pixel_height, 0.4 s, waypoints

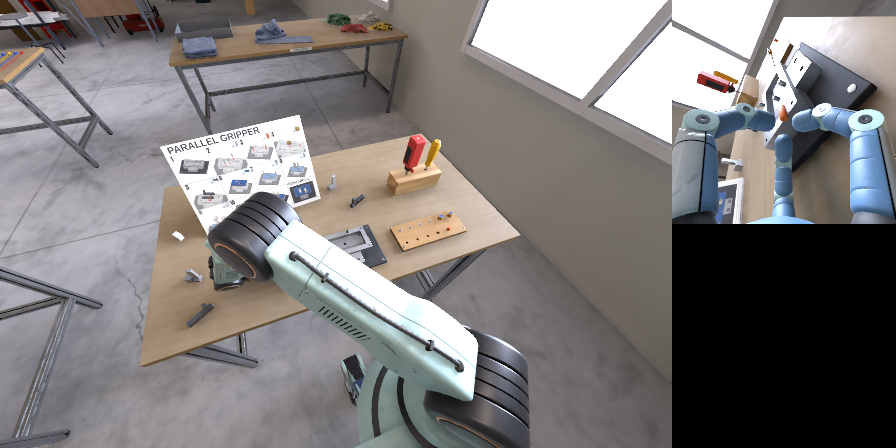R -56 611 320, 93 17 32, -16 99 -5, 19, tips 0 -18 132, 15 9 132, -15 8 132. Base. Camera 658, 0 81 58, 100 0 0

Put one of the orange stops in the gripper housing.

R323252043499499500501t500500500i500500500m500500500 B500500500
